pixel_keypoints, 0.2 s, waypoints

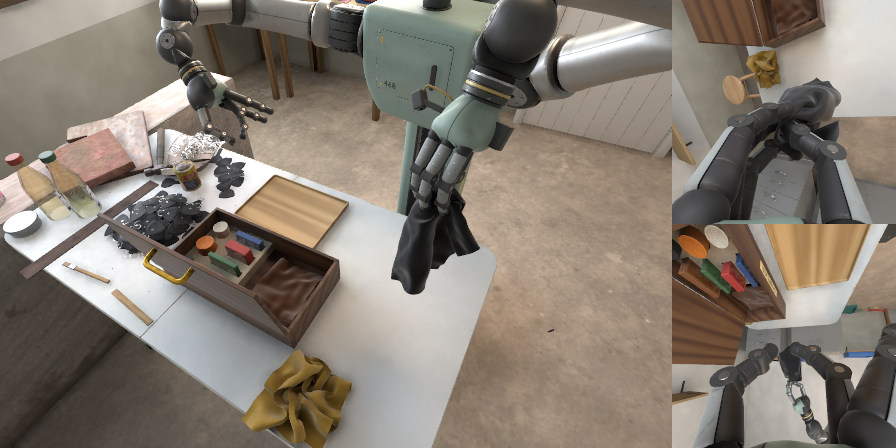R -234 -206 832, 55 83 12, 67 -52 53, 13, tips 0 -16 145, 23 103 129, 0 14 147, -23 103 129. L 143 -39 532, -32 82 47, 69 -14 71, 0, tips 0 6 145, 23 2 145, 0 -11 148, -23 4 144. Base. Camera 729, -4 -67 -74

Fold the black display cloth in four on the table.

R369300500392372497406361502t500500500i500500500m500500500r500500500 L637324497600442495593444495t500489495i500501499m500511496r500501500
